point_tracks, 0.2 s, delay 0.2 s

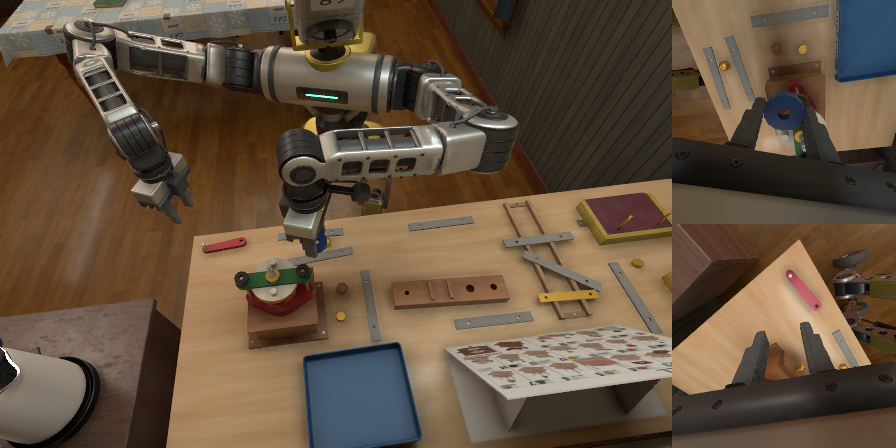R -334 -30 778, 4 57 82, 30 -79 54, 36. L -38 29 659, 5 57 82, -25 80 -54, 42. Base. Camera 827, -4 -57 -82
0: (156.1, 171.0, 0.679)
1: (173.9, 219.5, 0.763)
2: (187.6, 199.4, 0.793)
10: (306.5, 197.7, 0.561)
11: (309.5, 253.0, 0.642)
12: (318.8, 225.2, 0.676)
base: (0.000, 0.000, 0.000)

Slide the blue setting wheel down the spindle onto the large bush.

0: (156.0, 171.0, 0.679)
1: (173.9, 219.5, 0.762)
2: (187.6, 199.4, 0.793)
10: (251.8, 212.0, 0.544)
11: (262.3, 264.6, 0.628)
12: (272.6, 240.2, 0.656)
